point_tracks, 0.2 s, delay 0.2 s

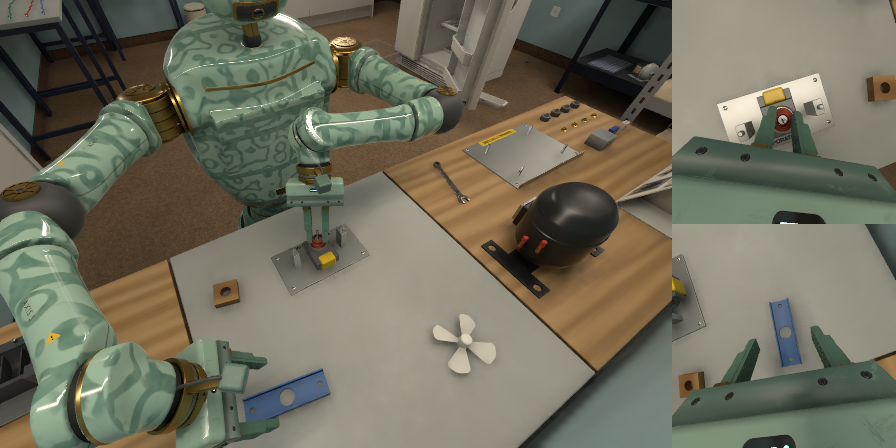R -104 239 427, 50 41 76, 34 71 -61, 73. L -39 26 638, 2 93 37, -100 2 0, 21. Base. Camera 577, 0 -65 -76
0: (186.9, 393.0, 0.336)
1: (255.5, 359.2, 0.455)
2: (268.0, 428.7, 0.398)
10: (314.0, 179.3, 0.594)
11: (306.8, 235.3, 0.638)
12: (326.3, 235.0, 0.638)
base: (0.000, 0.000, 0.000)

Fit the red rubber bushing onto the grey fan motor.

0: (187.1, 393.0, 0.336)
1: (255.6, 359.2, 0.455)
2: (268.1, 428.7, 0.399)
10: (314.3, 181.2, 0.597)
11: (303.2, 236.7, 0.641)
12: (329.9, 236.3, 0.641)
